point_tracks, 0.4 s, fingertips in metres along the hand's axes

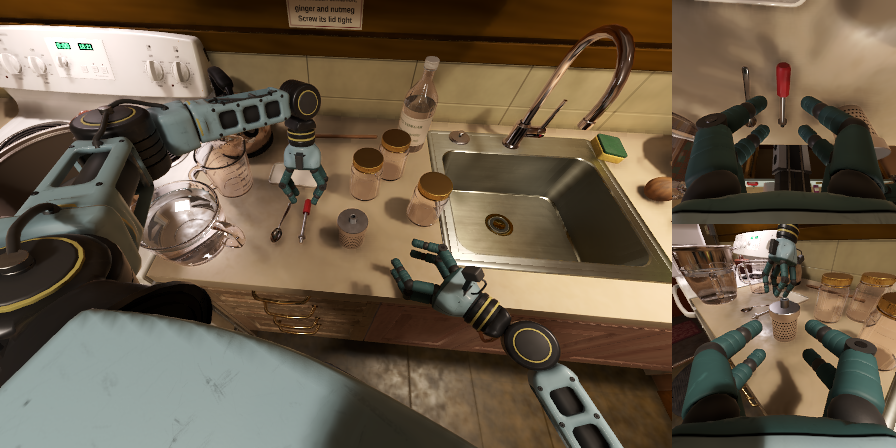R 141 70 518, -67 -50 55, 73 -57 38, 44, tips 18 -30 131, 19 30 131, -19 30 131, -19 -30 131. L -77 -72 660, -2 80 59, 100 6 -5, 34, tips 19 25 131, 19 -25 131, -19 -25 131, -19 25 131. Base. Head 27 56. Camera 577, 0 -55 -83
0: (464.0, 298.9, 0.452)
1: (396.3, 268.9, 0.506)
2: (416.7, 248.8, 0.530)
3 thumb: (0.018, -0.030, 0.131)
4 index: (0.019, 0.030, 0.131)
5 middle: (-0.019, 0.030, 0.131)
6 ring: (-0.019, -0.030, 0.131)
10: (301.2, 147.6, 0.588)
11: (314.8, 194.8, 0.659)
12: (293.4, 193.7, 0.661)
13 thumb: (0.019, 0.025, 0.131)
14 index: (0.019, -0.025, 0.131)
15 middle: (-0.019, -0.025, 0.131)
16 ring: (-0.019, 0.025, 0.131)
base: (0.000, 0.000, 0.000)
head: (0.466, 0.983)

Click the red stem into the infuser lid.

0: (464.0, 298.9, 0.452)
1: (396.2, 269.0, 0.506)
2: (416.7, 248.7, 0.530)
3 thumb: (0.019, -0.030, 0.132)
4 index: (0.019, 0.030, 0.132)
5 middle: (-0.019, 0.030, 0.132)
10: (302.3, 159.0, 0.617)
11: (315.0, 203.1, 0.687)
12: (295.0, 202.1, 0.689)
13 thumb: (0.019, 0.023, 0.131)
14 index: (0.019, -0.023, 0.131)
15 middle: (-0.019, -0.022, 0.131)
16 ring: (-0.019, 0.022, 0.131)
